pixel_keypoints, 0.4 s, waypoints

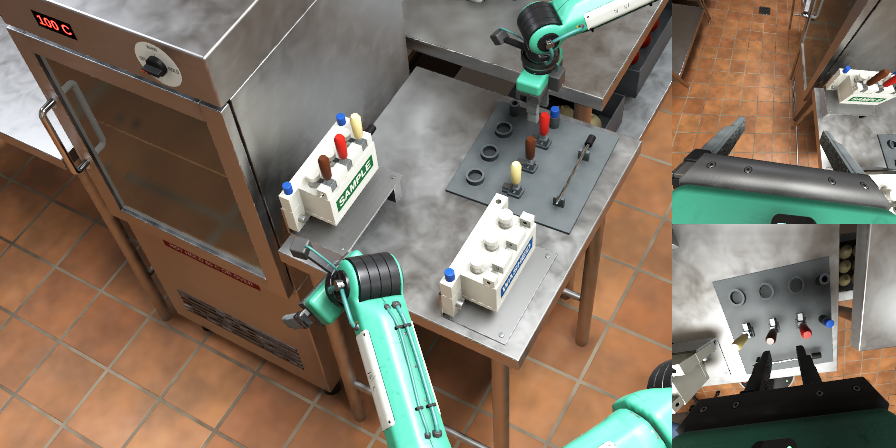R 393 -225 1838, 14 59 79, 51 -73 45, 36. L -32 108 1468, -37 15 92, 64 -67 37, 110. Camera 2398, -15 -58 -80

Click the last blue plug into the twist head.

R719223533712303532722276531 L508591500
